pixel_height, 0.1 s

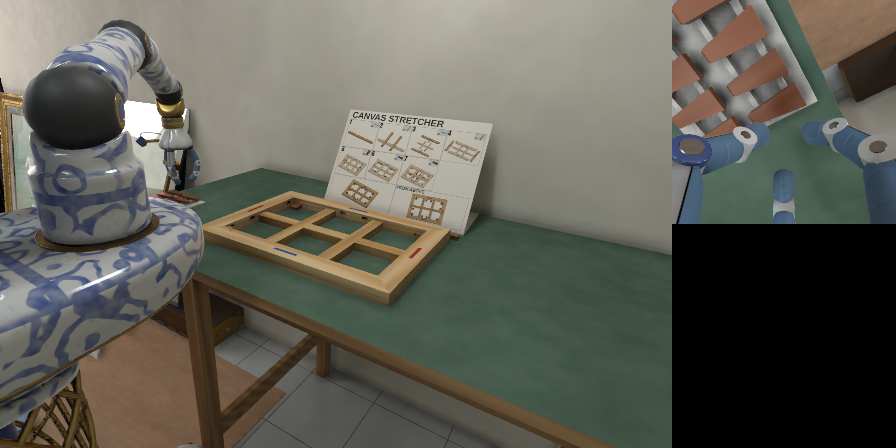R -457 344 1164, 2 100 -2, 3 2 100, 36, tips 0 -21 147, 21 12 147, -28 16 147. Base. Camera 404, 1 38 92, 100 -3 0

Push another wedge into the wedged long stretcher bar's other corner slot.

R174182045500500500499i500500500m500500500 B500500500
